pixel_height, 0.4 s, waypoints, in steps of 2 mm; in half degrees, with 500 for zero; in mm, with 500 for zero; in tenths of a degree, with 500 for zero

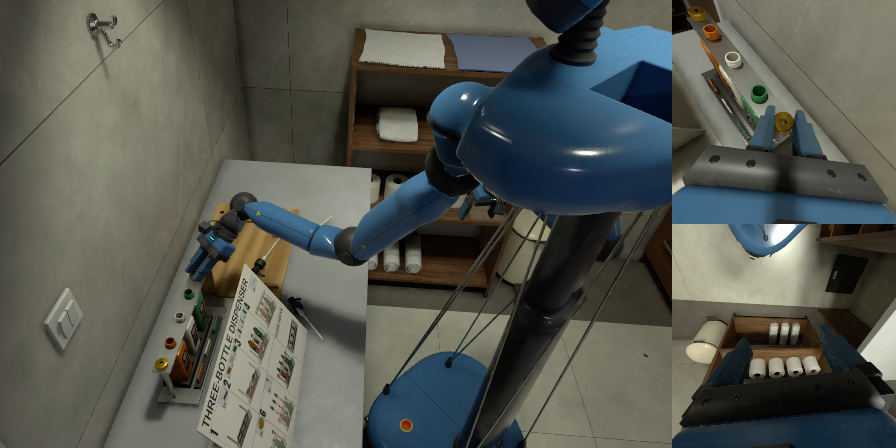R 473 1020 1179, -14 97 20, -97 -9 -22, 94. L -353 987 880, -59 64 -50, -65 0 76, 27. Base. Camera 1979, 2 67 74, 100 -2 0

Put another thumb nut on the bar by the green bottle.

R476213479 L194272496500500500513 B500500500
